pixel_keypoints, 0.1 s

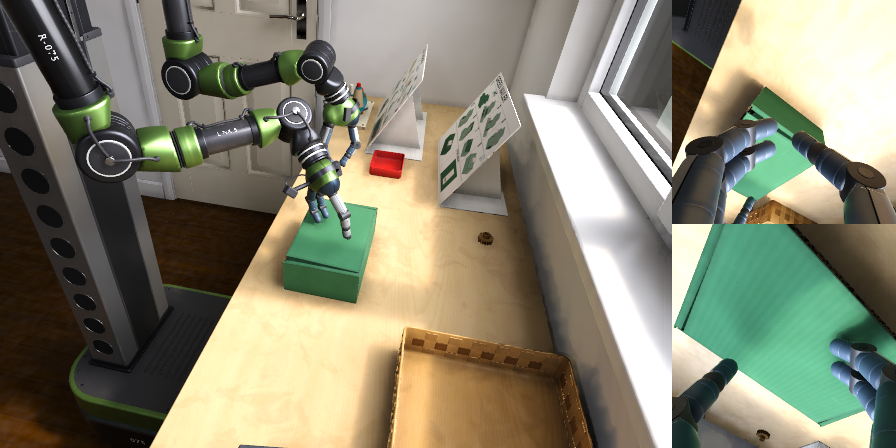R -7 -2 978, 20 81 54, -54 -37 75, 85, tips 0 -52 146, 12 49 147, -12 51 147. L 3 -157 1100, -9 92 38, 93 -6 37, 13, tips 0 16 146, 12 -14 146, -12 -14 146. Base. Camera 698, 5 -80 -60

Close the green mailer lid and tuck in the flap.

R483435510509520507482491511t500501500i500502500m500500500 L514321498517395504502394509t500500500i500500501m500500501 B500500500
